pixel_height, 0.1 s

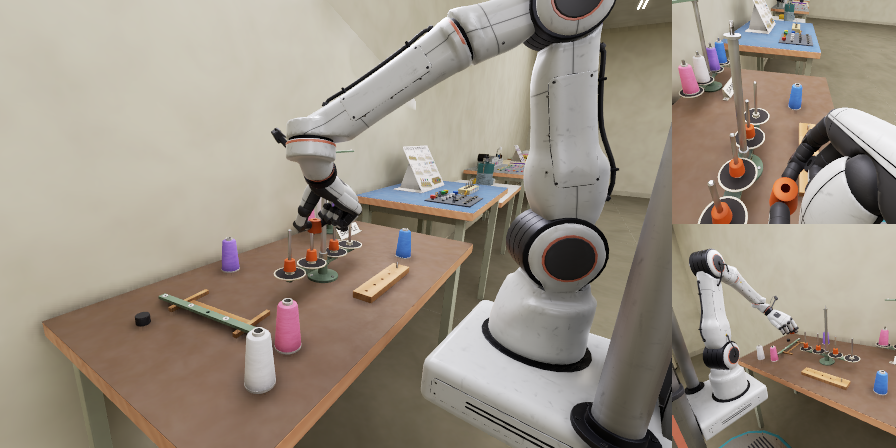R -46 235 804, -34 87 35, 73 1 69, 13, tips 24 41 155, 25 88 157, 9 64 89, -14 60 80, -31 59 73. Base. Camera 458, 1 27 96, 100 -3 0

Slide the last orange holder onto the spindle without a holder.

R322218233501498500487t501509497i501491496m500500500r500500500l501500501 B500500500
